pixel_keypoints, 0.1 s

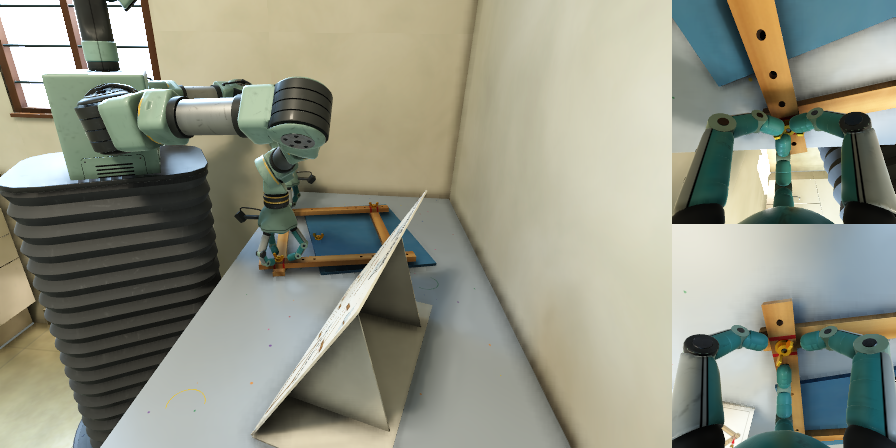R -143 90 947, -2 91 41, 54 -33 77, 40, tips 0 -28 133, 25 14 132, -24 14 132. L -167 -46 1263, -1 91 41, 35 39 -85, 10, tips 0 15 131, 8 -4 130, -12 -8 132. Base. Camera 500, 1 -91 -41

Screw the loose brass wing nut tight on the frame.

R441486500436558504449546496t500505499i496498500m504497500 L448427500451479504449477497t501492495i491496495m509515489 B500500500
